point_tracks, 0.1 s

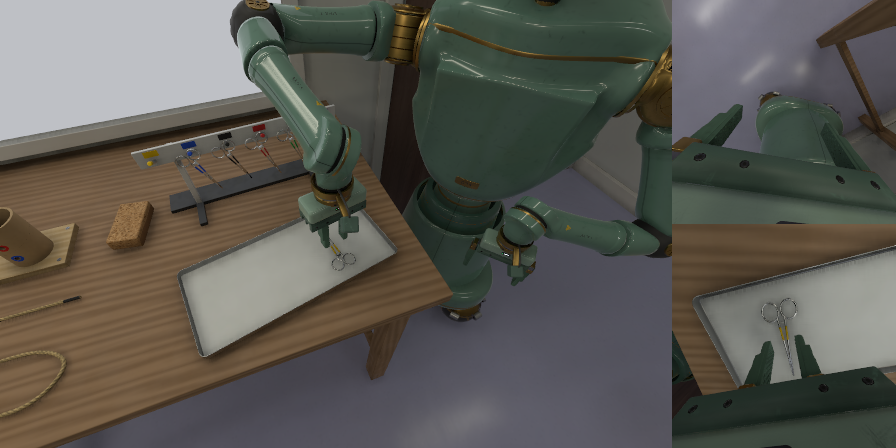R -4 25 594, 2 64 77, -86 41 -32, 31. L 399 119 772, 2 63 78, -86 -39 33, 110. Camera 1299, -2 -63 -78
0: (331.6, 192.2, 0.502)
1: (343.8, 230.2, 0.602)
2: (322.0, 240.9, 0.586)
10: (509.7, 242.3, 0.679)
11: (464.1, 258.4, 0.794)
12: (516.2, 280.4, 0.751)

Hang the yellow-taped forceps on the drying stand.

0: (331.0, 195.7, 0.507)
1: (343.3, 232.9, 0.608)
2: (321.6, 243.4, 0.592)
